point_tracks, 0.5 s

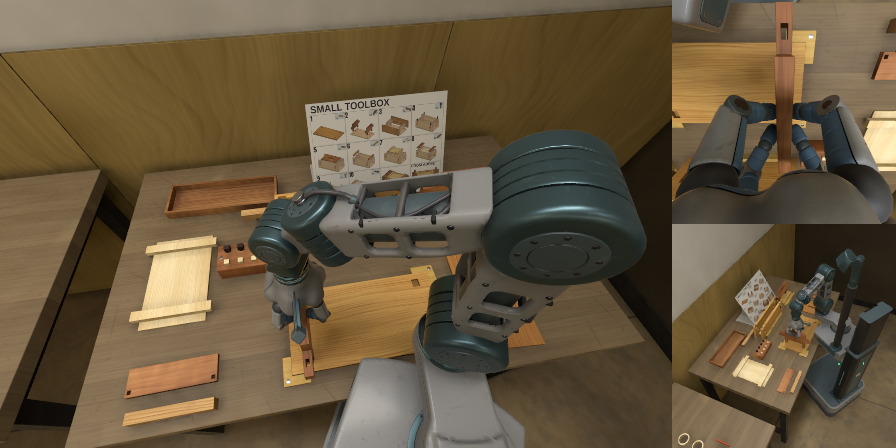R -70 166 606, 0 59 81, -81 -47 34, 23, tips 0 -21 156, 22 0 156, 0 22 156, -21 0 156. Base. Head 22 54. Camera 1542, 0 -59 -81
0: (293.5, 279.0, 0.509)
1: (308.8, 310.9, 0.598)
2: (292.2, 298.8, 0.613)
3: (0.000, -0.021, 0.156)
4: (0.022, 0.000, 0.156)
5: (0.000, 0.022, 0.156)
6: (-0.021, 0.000, 0.156)
base: (0.000, 0.000, 0.000)
head: (0.383, 0.943)

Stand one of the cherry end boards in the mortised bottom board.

0: (293.8, 281.9, 0.514)
1: (305.3, 310.9, 0.606)
2: (294.4, 302.9, 0.616)
3: (0.000, 0.001, 0.143)
4: (-0.013, 0.000, 0.132)
5: (0.000, -0.013, 0.132)
6: (0.012, 0.000, 0.133)
